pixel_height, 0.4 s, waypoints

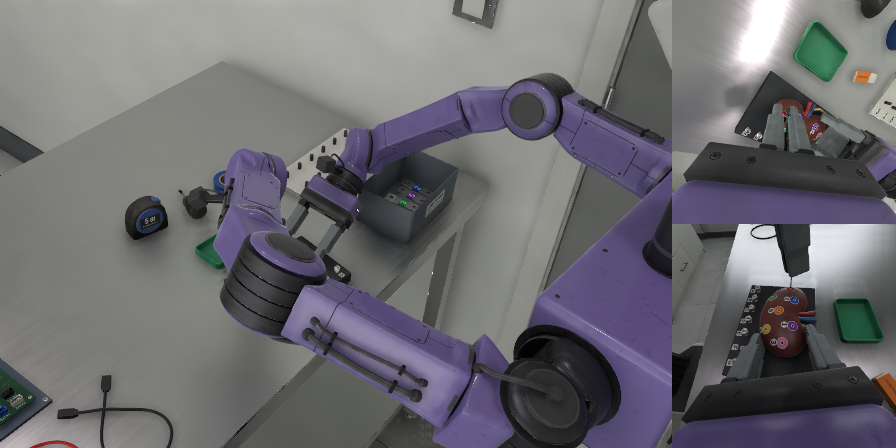R 9 932 1037, -50 57 -65, -83 -12 54, 59. L -68 893 968, -3 96 27, 34 -25 91, 9. Camera 981, 5 64 76, 100 -8 0

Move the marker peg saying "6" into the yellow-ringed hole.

R300247047500500499490 L268246101501483516491
